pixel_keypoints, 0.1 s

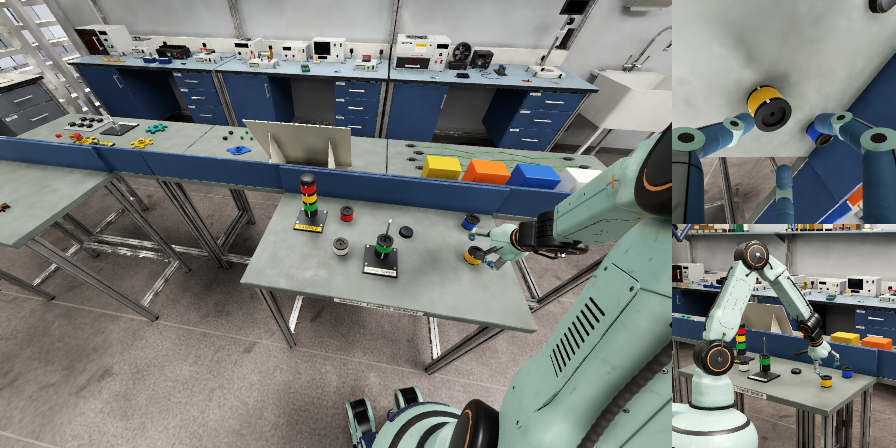R 449 67 683, 6 20 98, 12 -97 19, 65, tips 0 -40 146, 35 21 146, -35 21 146. Base. Camera 1501, 0 -67 -74

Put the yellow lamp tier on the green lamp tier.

R668532542642561534642516536t500500500i501501500m500500500
